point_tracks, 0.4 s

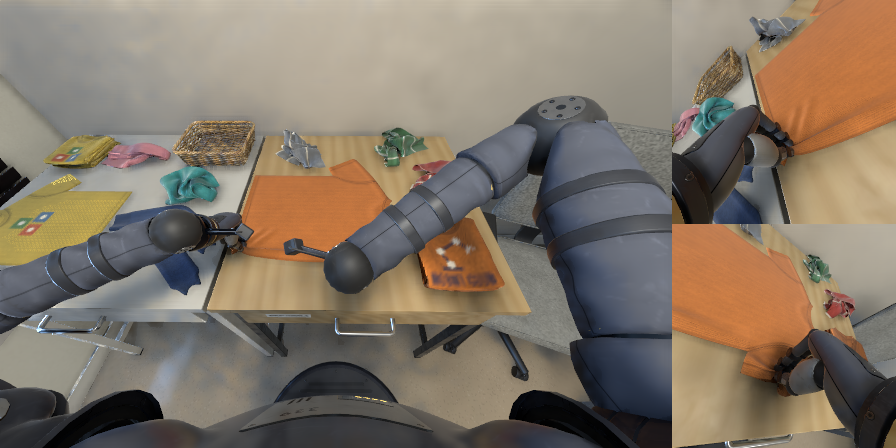R 38 104 548, -1 63 78, 33 -73 60, 0, tips 15 39 124, 22 51 126, 5 50 125, -12 47 122, -28 49 110. L -246 54 602, 0 63 78, -1 78 -63, 0, tips 16 -39 125, 21 -53 126, 4 -49 125, -13 -47 122, -28 -49 110. Base. Head 0 52. Camera 1327, 0 -61 -79
0: (354.9, 237.4, 0.455)
1: (349.9, 270.7, 0.542)
2: (352.4, 263.6, 0.554)
3: (0.015, 0.039, 0.124)
4: (0.022, 0.051, 0.126)
5: (0.005, 0.050, 0.125)
6: (-0.012, 0.047, 0.122)
7: (-0.028, 0.049, 0.110)
10: (222.0, 213.0, 0.508)
11: (238.6, 247.1, 0.595)
12: (240.6, 240.7, 0.608)
13: (0.016, -0.039, 0.125)
14: (0.021, -0.053, 0.126)
15: (0.004, -0.049, 0.125)
16: (-0.013, -0.047, 0.122)
17: (-0.028, -0.049, 0.110)
base: (0.000, 0.000, 0.000)
head: (0.001, 0.909)

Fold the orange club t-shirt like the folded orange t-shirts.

0: (356.6, 213.3, 0.442)
1: (351.2, 253.7, 0.525)
2: (352.8, 246.6, 0.538)
3: (0.020, 0.076, 0.104)
4: (0.018, 0.029, 0.116)
5: (0.005, 0.039, 0.119)
6: (-0.012, 0.048, 0.122)
7: (-0.028, 0.050, 0.110)
10: (221.5, 203.0, 0.504)
11: (237.1, 240.9, 0.586)
12: (239.4, 234.7, 0.600)
13: (0.021, -0.080, 0.103)
14: (0.019, -0.030, 0.115)
15: (0.005, -0.040, 0.120)
17: (-0.028, -0.050, 0.110)
head: (-0.001, 0.908)
